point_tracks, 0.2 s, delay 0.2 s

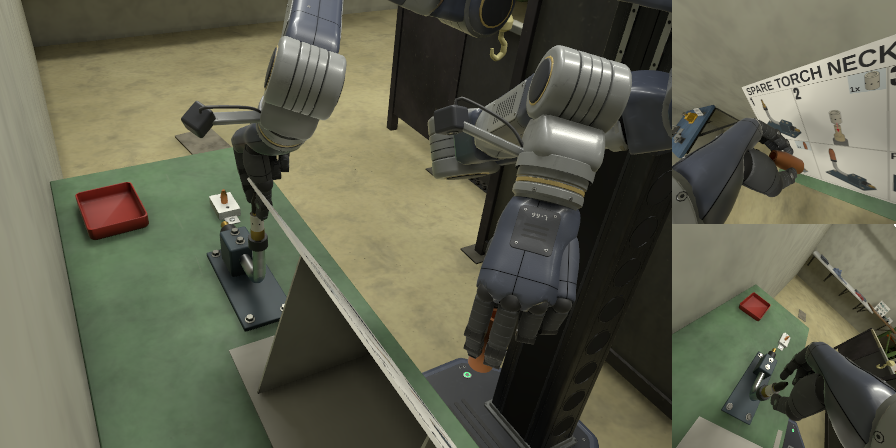R -104 -29 764, -4 82 58, -45 -53 72, 13, tips 15 27 125, 15 67 125, 6 43 74, -10 40 66, -22 39 59. L 145 107 553, -4 82 58, 40 -52 76, 17, tips 16 -30 124, 24 -62 126, 6 -61 126, -10 -43 56, -22 -42 51. Base. Camera 607, 4 -82 -58
0: (251.9, 115.8, 0.695)
1: (259.8, 207.0, 0.752)
2: (251.0, 194.2, 0.776)
3: (0.015, 0.027, 0.125)
4: (0.015, 0.067, 0.125)
5: (0.006, 0.043, 0.074)
6: (-0.010, 0.040, 0.066)
7: (-0.022, 0.039, 0.059)
10: (515.9, 234.1, 0.483)
11: (492.1, 323.9, 0.567)
12: (484.4, 349.6, 0.539)
13: (0.016, -0.030, 0.124)
14: (0.024, -0.062, 0.126)
15: (0.006, -0.061, 0.126)
16: (-0.010, -0.043, 0.056)
17: (-0.022, -0.042, 0.051)
base: (0.000, 0.000, 0.000)

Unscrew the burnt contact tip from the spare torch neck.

0: (250.8, 115.7, 0.694)
1: (256.5, 204.6, 0.756)
2: (253.8, 196.4, 0.772)
3: (0.015, 0.037, 0.125)
4: (0.016, 0.057, 0.126)
5: (0.006, 0.044, 0.074)
6: (-0.010, 0.040, 0.065)
7: (-0.021, 0.039, 0.059)
10: (515.2, 233.2, 0.484)
11: (490.1, 328.1, 0.561)
12: (485.5, 343.4, 0.545)
13: (0.018, -0.045, 0.120)
14: (0.022, -0.052, 0.123)
15: (0.007, -0.056, 0.124)
16: (-0.010, -0.044, 0.056)
